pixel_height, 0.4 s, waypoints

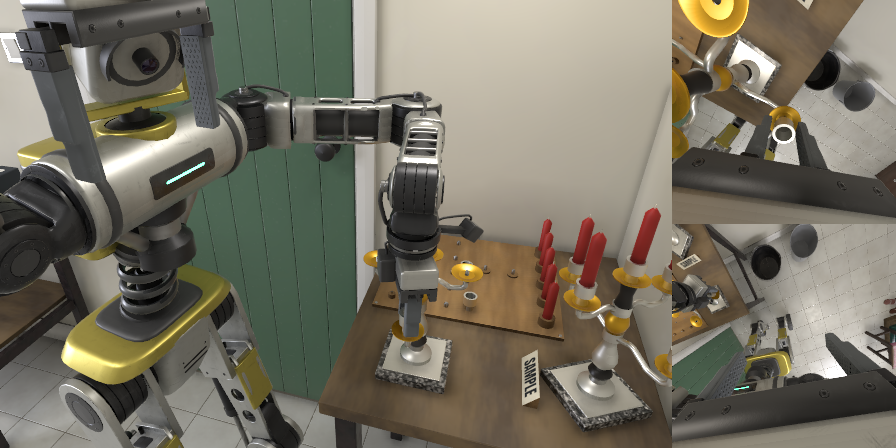R -143 116 349, 0 100 0, -46 0 -89, 110. L 89 463 531, 0 100 0, 4 0 -100, 34. Base. Camera 648, -2 50 87, 100 3 0

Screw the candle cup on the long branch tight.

R153135532 L407317185500413500500 B500500500
